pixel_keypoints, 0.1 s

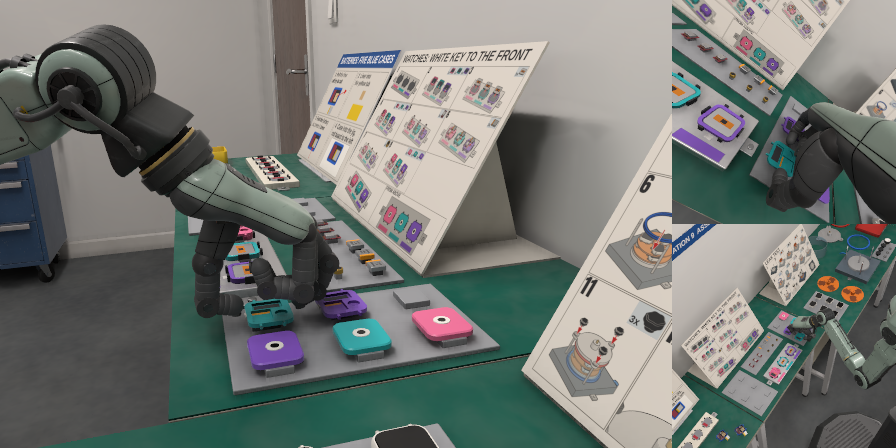R -67 89 543, 2 96 29, 97 -9 23, 28, tips 22 23 129, 22 89 131, 8 52 89, -14 48 79. Camera 1050, -3 -96 -28

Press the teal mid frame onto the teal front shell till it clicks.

R424460501406640500458629502t500500500i500500500m500501499r500500500
